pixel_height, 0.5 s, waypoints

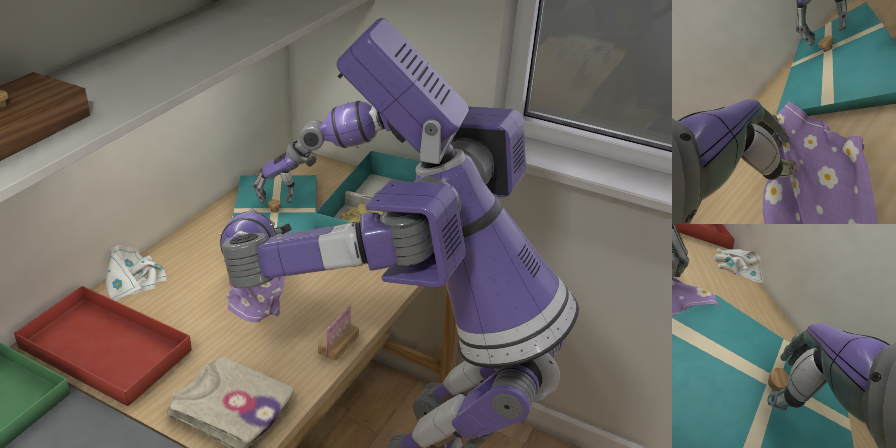R -172 1209 1950, -3 100 0, -100 -3 3, 55, tips 15 12 125, 21 82 125, 4 82 125, -12 83 122. L -236 1242 1667, -2 100 3, 54 4 -84, 31, tips 15 -24 124, 21 -69 126, 4 -70 126, -12 -70 121. Base. Camera 1281, 0 55 83, 100 0 0

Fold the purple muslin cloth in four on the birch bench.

R275205045500497499499t500500500i500500500m500500500r500500500 L245273018500500500501t500500500i500500500m500500500r500500500
